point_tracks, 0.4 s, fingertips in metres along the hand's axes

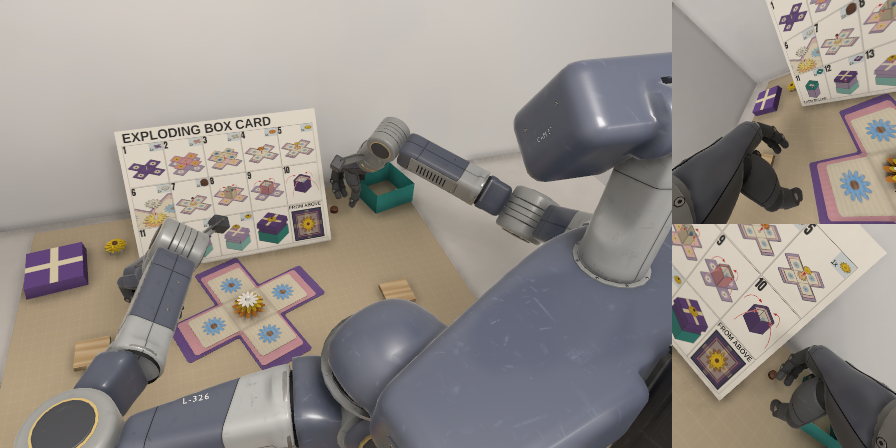R 25 -62 1219, -2 77 63, -54 -54 64, 28, tips 15 25 124, 24 68 125, 6 68 125, -10 40 66, -22 39 60. L -310 139 932, -2 77 64, 81 39 -44, 60, tips 15 -9 125, 24 -85 126, 6 -84 125, -10 -40 66, -22 -39 59. Camera 816, 2 -77 -64
0: (347.5, 152.3, 1.143)
1: (351.4, 201.7, 1.204)
2: (340.1, 191.4, 1.234)
3 thumb: (0.015, 0.025, 0.124)
4 index: (0.024, 0.068, 0.125)
5 middle: (0.006, 0.068, 0.125)
6 ring: (-0.010, 0.040, 0.066)
7 little: (-0.022, 0.039, 0.060)
10: (147.1, 251.8, 0.855)
11: (176.3, 311.5, 0.914)
12: (146.7, 291.1, 0.949)
13 thumb: (0.015, -0.009, 0.125)
14 index: (0.024, -0.085, 0.126)
15 middle: (0.006, -0.084, 0.125)
16 ring: (-0.010, -0.040, 0.066)
17 little: (-0.022, -0.039, 0.059)

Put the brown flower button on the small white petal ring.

0: (333.9, 152.4, 1.194)
1: (338.3, 199.6, 1.255)
2: (327.8, 189.6, 1.286)
10: (146.6, 252.0, 0.855)
11: (176.0, 311.8, 0.914)
12: (146.2, 291.3, 0.950)
16 ring: (-0.010, -0.041, 0.065)
17 little: (-0.021, -0.039, 0.059)
